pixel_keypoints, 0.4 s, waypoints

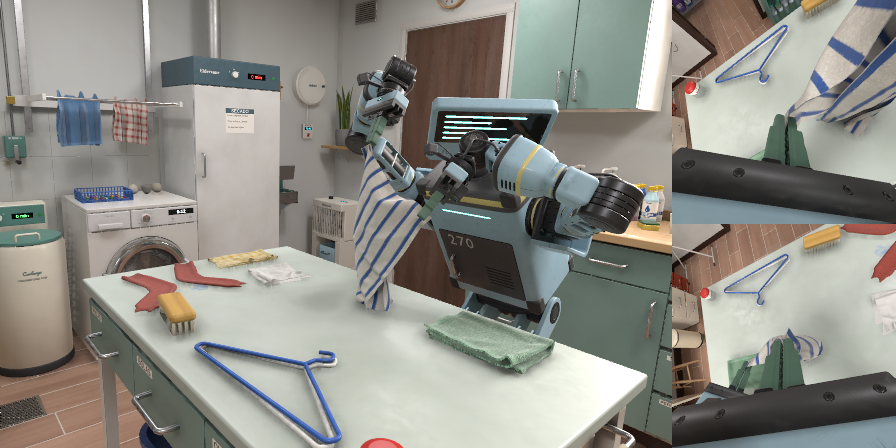R 89 -205 1181, -35 88 -32, -60 5 80, 1. L 196 -21 1088, -63 73 -25, -5 29 96, 2. Base. Camera 1300, 3 -98 -20

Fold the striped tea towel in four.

R545310515532366517524369521 L615396493587457491587453497
